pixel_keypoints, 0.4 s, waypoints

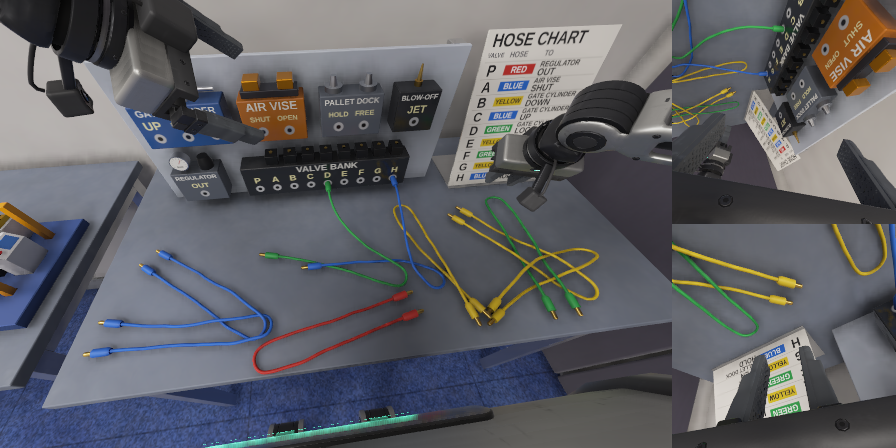R 327 -91 496, 11 15 98, -98 -17 14, 30. L -116 -163 306, 53 -4 85, -26 -96 12, 110. Base. Head -7 52. Camera 513, 0 -62 -79

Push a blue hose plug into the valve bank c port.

R706391500 L268295506380355574402459422 B500500500 E500499
